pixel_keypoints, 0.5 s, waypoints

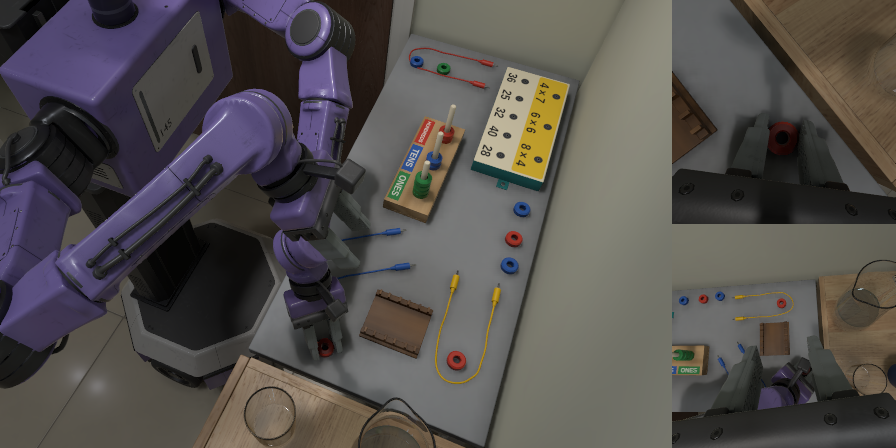R 20 22 717, 53 57 63, -27 82 -51, 48. L -18 216 989, 16 87 46, -94 28 -19, 32. Camera 974, 1 -53 -85

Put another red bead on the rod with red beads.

R461438500 L485555480495644485505637480
